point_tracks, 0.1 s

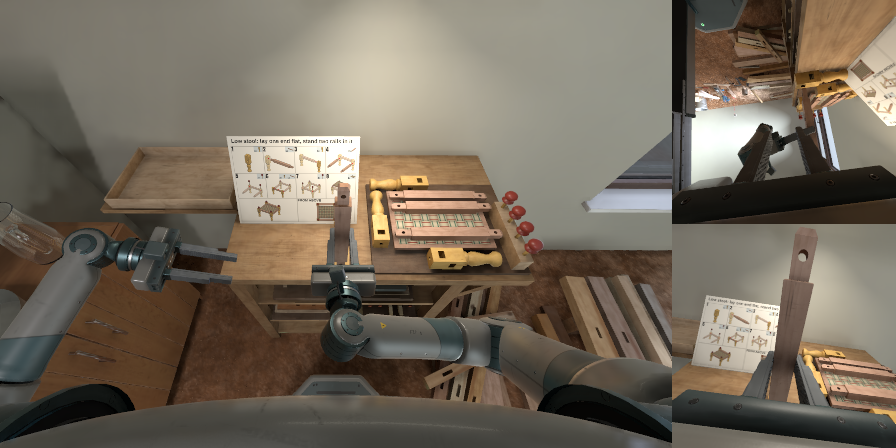R 14 26 664, 0 -64 77, 100 0 0, 36. L -242 100 606, 94 20 28, -1 -81 58, 44. Base. Head 0 54. Camera 790, 0 -58 -81
0: (341.8, 271.4, 0.572)
1: (329.6, 233.5, 0.664)
2: (352.1, 233.6, 0.664)
10: (169.0, 258.9, 0.572)
11: (231.2, 254.8, 0.625)
12: (224.8, 280.4, 0.588)
base: (0.000, 0.000, 0.000)
head: (0.001, 0.949)

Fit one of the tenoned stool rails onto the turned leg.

0: (342.1, 273.2, 0.583)
1: (337.5, 236.0, 0.676)
2: (345.5, 236.1, 0.676)
10: (169.1, 258.9, 0.572)
11: (231.2, 254.8, 0.625)
12: (224.9, 280.4, 0.588)
